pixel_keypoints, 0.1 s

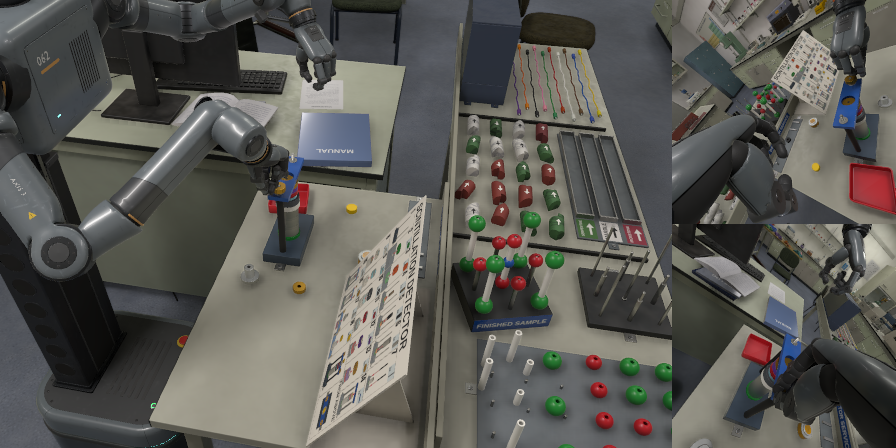R -146 -77 1204, -1 75 66, 35 -61 71, 0, tips 18 41 122, 24 53 126, 6 44 120, -13 42 58. L -52 -330 1361, -1 76 65, -63 -51 58, 11, tips 17 -27 107, 26 -65 109, 6 -44 75, -13 -40 66. Base. Camera 958, 2 -75 -66

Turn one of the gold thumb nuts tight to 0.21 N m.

R426366516427441515431433515t499500500i500499500m500507503r500500503 L478219501473289502482297499t500501500i500500500m500500499r500500500 B500500500
